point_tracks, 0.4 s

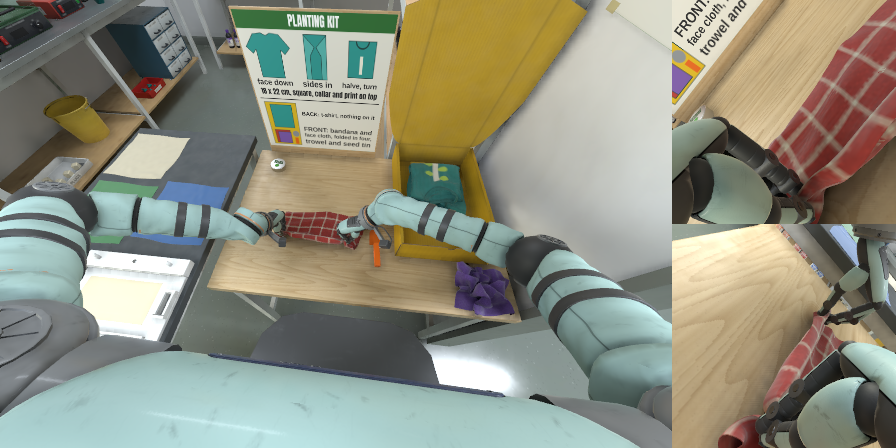R 35 49 703, 1 53 85, -99 -13 9, 0, tips 10 34 105, 18 35 103, 3 43 106. L -174 21 731, 0 53 85, -20 83 -52, 0, tips 14 -31 106, 19 -43 106, 3 -43 105. Base. Head 7 55. Camera 1443, -1 -53 -85
0: (348.0, 217.8, 0.601)
1: (349.8, 239.6, 0.702)
2: (343.3, 238.7, 0.704)
3: (0.010, 0.034, 0.105)
4: (0.018, 0.035, 0.103)
5: (0.003, 0.043, 0.106)
10: (271.4, 207.3, 0.629)
11: (279.3, 232.2, 0.726)
12: (281.4, 226.9, 0.736)
13: (0.014, -0.031, 0.106)
14: (0.019, -0.043, 0.106)
15: (0.003, -0.043, 0.105)
base: (0.000, 0.000, 0.000)
head: (0.116, 0.968)

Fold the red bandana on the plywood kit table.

0: (347.8, 223.5, 0.607)
1: (349.6, 244.3, 0.709)
2: (343.2, 243.4, 0.710)
3: (0.014, 0.046, 0.101)
4: (0.017, 0.032, 0.102)
5: (0.004, 0.037, 0.103)
10: (271.7, 211.2, 0.634)
11: (279.5, 235.5, 0.730)
12: (281.5, 230.1, 0.741)
13: (0.014, -0.047, 0.100)
14: (0.017, -0.033, 0.101)
15: (0.004, -0.039, 0.103)
